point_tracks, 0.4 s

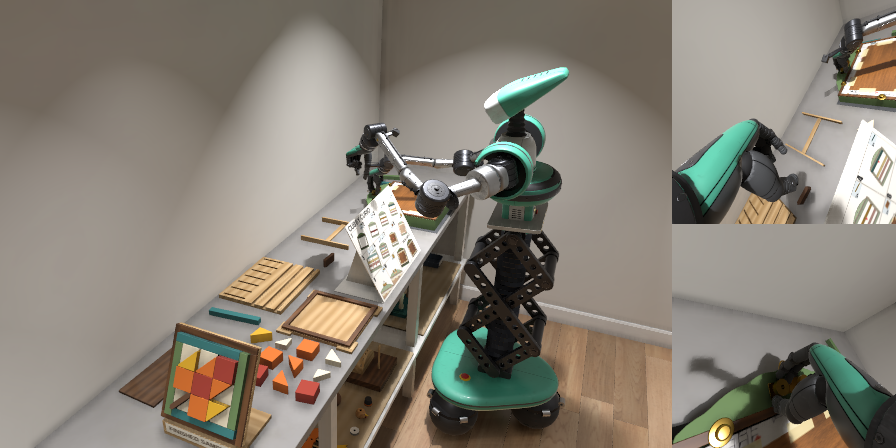R 183 -157 2667, 1 90 43, -43 -39 81, 23, tips 13 26 124, 24 65 125, 6 64 124, -10 40 58, -22 40 52. L 95 -187 2095, 1 90 44, 52 37 -77, 20, tips 15 -22 124, 15 -71 125, 6 -43 74, -10 -41 66, -21 -39 60. Base. Camera 1089, 0 -90 -43
0: (373.9, 166.3, 2.615)
1: (375.6, 191.6, 2.650)
2: (371.1, 188.5, 2.685)
3: (0.013, 0.026, 0.124)
4: (0.024, 0.065, 0.125)
5: (0.006, 0.064, 0.124)
6: (-0.010, 0.040, 0.058)
7: (-0.022, 0.040, 0.052)
10: (360.9, 142.1, 2.043)
11: (363.4, 174.6, 2.080)
12: (357.5, 171.4, 2.111)
13: (0.015, -0.022, 0.124)
14: (0.015, -0.071, 0.125)
15: (0.006, -0.043, 0.074)
16: (-0.010, -0.041, 0.066)
17: (-0.021, -0.039, 0.060)
base: (0.000, 0.000, 0.000)

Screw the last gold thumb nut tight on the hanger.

0: (374.1, 166.2, 2.616)
1: (378.4, 190.4, 2.663)
2: (368.8, 189.7, 2.672)
3: (0.014, 0.026, 0.124)
4: (0.024, 0.067, 0.125)
5: (0.006, 0.068, 0.125)
6: (-0.010, 0.040, 0.064)
7: (-0.021, 0.039, 0.058)
10: (361.1, 142.0, 2.044)
11: (363.5, 174.5, 2.080)
12: (357.7, 171.3, 2.111)
13: (0.015, -0.023, 0.124)
14: (0.015, -0.072, 0.125)
15: (0.006, -0.044, 0.074)
16: (-0.010, -0.041, 0.065)
